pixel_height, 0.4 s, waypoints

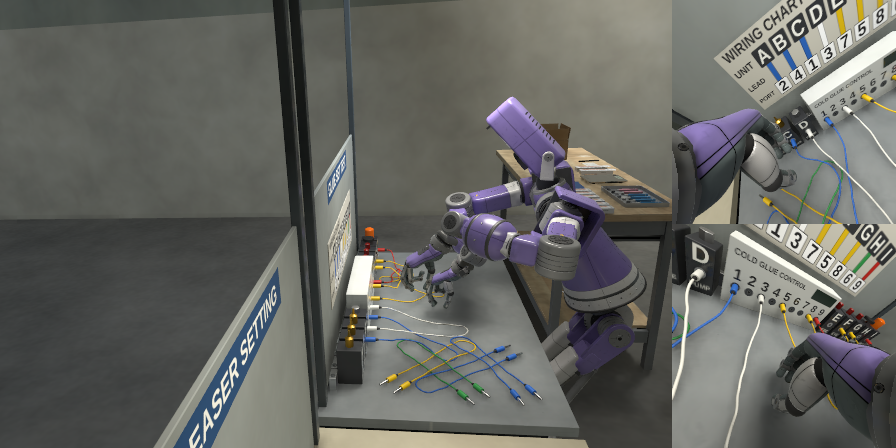R 316 845 1601, -3 100 -4, -83 0 56, 26, tips 15 26 124, 24 67 125, 6 67 125, -10 40 66. L 211 675 1395, 0 100 0, 100 0 -9, 25, tips 15 -27 124, 24 -67 125, 6 -67 125, -10 -40 66. Base. Camera 899, -2 32 95, 100 5 0

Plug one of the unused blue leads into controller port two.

R439302054500500500501t500500500m500500500r500500500 L418285223500500500501t499500500m500500500r499500499 B492558640
